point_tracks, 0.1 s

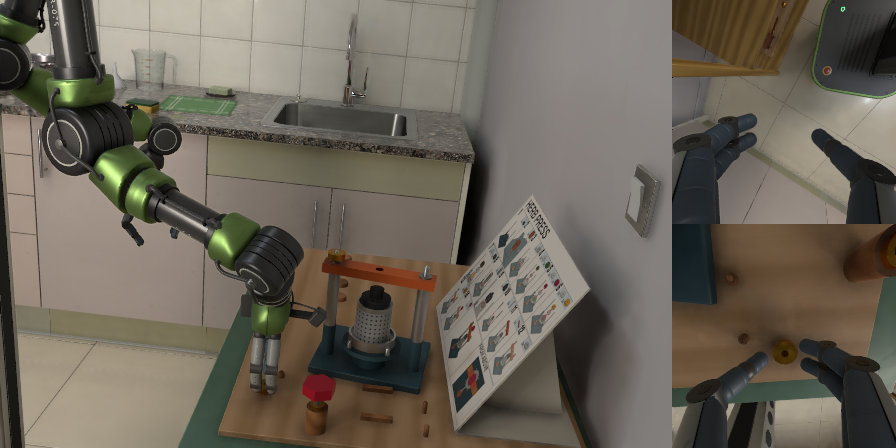R -109 238 1165, -9 94 33, -4 33 -94, 34, tips 0 -26 145, 12 25 146, -12 25 146. L -410 25 1697, 15 89 42, -94 26 -22, 59, tips 0 39 145, 12 -37 146, -12 -37 146. Base. Camera 1500, 9 -93 -35
0: (270.3, 305.2, 1.126)
1: (267.8, 365.6, 1.191)
2: (263.4, 383.5, 1.139)
3: (0.000, -0.026, 0.145)
4: (0.012, 0.025, 0.146)
5: (-0.012, 0.025, 0.146)
10: (142.2, 185.9, 1.646)
11: (138.3, 238.6, 1.688)
12: (172.9, 229.5, 1.705)
13: (0.000, 0.039, 0.145)
14: (0.012, -0.037, 0.146)
15: (-0.012, -0.037, 0.146)
base: (0.000, 0.000, 0.000)

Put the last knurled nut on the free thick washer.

0: (269.7, 311.2, 1.129)
1: (267.3, 371.0, 1.195)
2: (262.9, 389.3, 1.143)
10: (142.3, 185.9, 1.646)
11: (138.3, 238.6, 1.688)
12: (172.9, 229.4, 1.706)
14: (0.012, -0.038, 0.147)
15: (-0.012, -0.038, 0.147)
